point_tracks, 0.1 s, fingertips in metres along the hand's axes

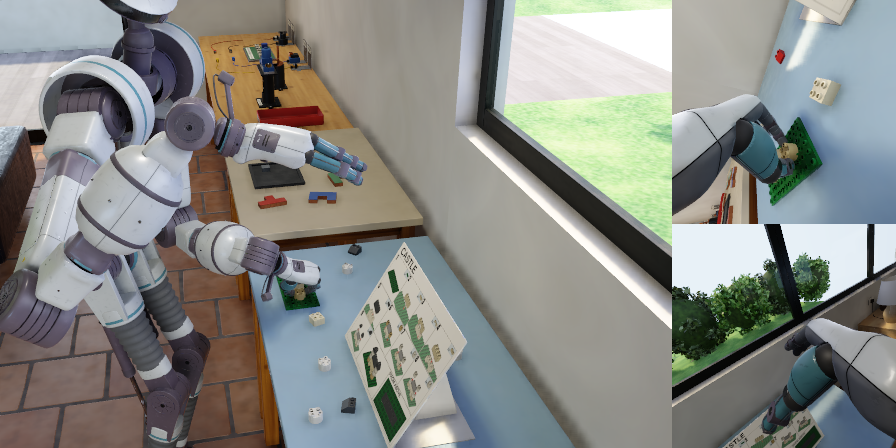R -18 -105 1304, 58 28 77, 76 16 -63, 119, tips 21 -14 152, 30 130 154, 6 130 155. L -100 186 2044, -12 46 88, -97 14 -20, 13, tips 21 -34 153, 24 -79 154, 9 -55 78. Base. Camera 1135, 0 -89 -46
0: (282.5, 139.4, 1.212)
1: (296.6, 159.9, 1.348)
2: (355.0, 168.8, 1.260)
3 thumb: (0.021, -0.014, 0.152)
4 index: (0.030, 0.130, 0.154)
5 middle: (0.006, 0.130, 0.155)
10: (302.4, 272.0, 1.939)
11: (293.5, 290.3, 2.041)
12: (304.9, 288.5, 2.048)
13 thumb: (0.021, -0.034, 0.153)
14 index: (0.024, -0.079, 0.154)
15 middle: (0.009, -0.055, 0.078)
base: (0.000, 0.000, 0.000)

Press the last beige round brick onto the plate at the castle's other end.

0: (283.1, 139.4, 1.212)
1: (297.1, 159.9, 1.348)
2: (355.5, 168.8, 1.260)
10: (302.5, 274.7, 1.945)
11: (295.8, 292.4, 2.049)
12: (302.7, 291.3, 2.053)
13 thumb: (0.026, -0.061, 0.145)
14 index: (0.028, -0.054, 0.145)
15 middle: (0.009, -0.055, 0.079)
